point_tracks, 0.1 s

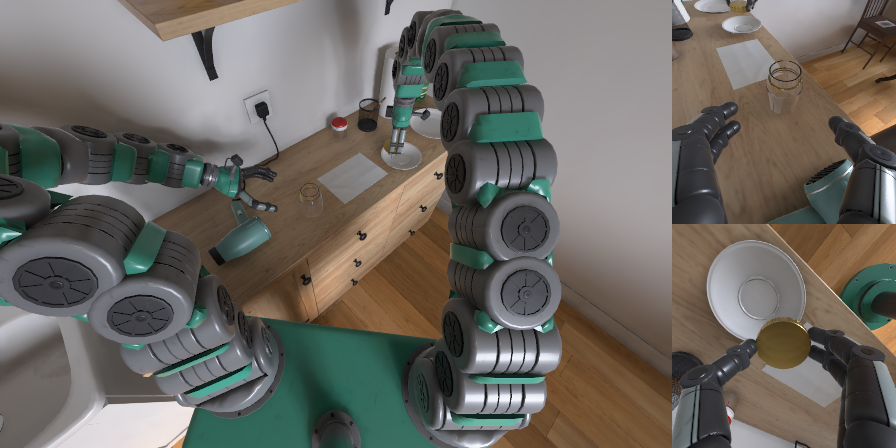R 197 -269 873, 0 56 83, -12 83 -55, 54, tips 0 -38 145, 12 33 146, -12 33 146. L -184 -93 737, 81 18 55, 18 82 -54, 100, tips 0 59 146, 12 -58 147, -12 -58 146. Camera 1479, 0 -55 -84
0: (400.8, 110.4, 0.773)
1: (393.3, 136.1, 0.893)
2: (393.4, 150.4, 0.852)
3: (0.000, -0.038, 0.145)
4: (0.012, 0.033, 0.146)
5: (-0.012, 0.033, 0.146)
10: (226.1, 178.8, 0.671)
11: (271.3, 206.9, 0.705)
12: (269.3, 175.0, 0.769)
13: (0.000, 0.059, 0.146)
14: (0.012, -0.058, 0.147)
15: (-0.012, -0.058, 0.146)

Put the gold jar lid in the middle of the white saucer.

0: (407.9, 111.9, 0.802)
1: (399.8, 137.6, 0.919)
2: (400.2, 148.8, 0.887)
3: (0.000, -0.024, 0.142)
4: (0.012, 0.022, 0.144)
5: (-0.012, 0.022, 0.144)
10: (225.8, 178.7, 0.671)
11: (270.9, 206.9, 0.705)
12: (269.0, 175.0, 0.770)
13: (0.000, 0.059, 0.145)
15: (-0.012, -0.058, 0.147)
